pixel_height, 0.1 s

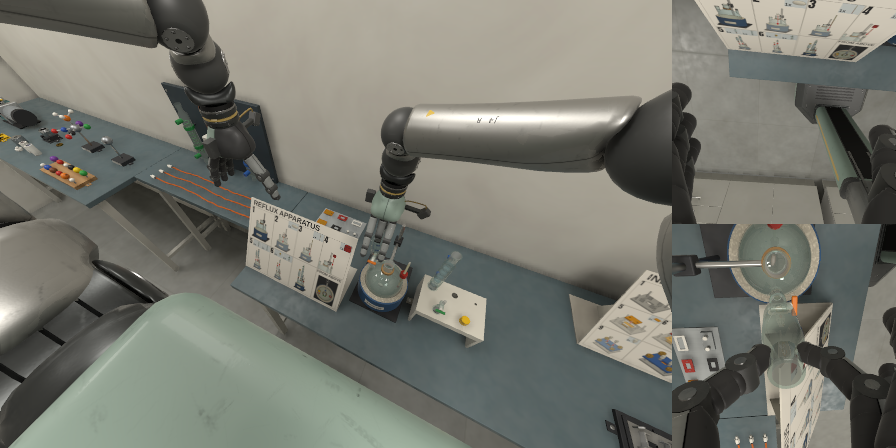R 124 494 376, -3 100 -6, -39 -7 -92, 16, tips 0 -17 144, 23 78 145, 0 16 146, -23 82 144. L -204 341 402, 0 100 0, 90 0 -43, 126, tips 0 76 145, 23 -74 147, 0 -74 147, -23 -74 147. Base. Camera 830, 0 77 64, 100 0 0

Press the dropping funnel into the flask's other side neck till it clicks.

R380234327500500500485t500527486i500501499m500457472r500500500 L247183489 B500500500
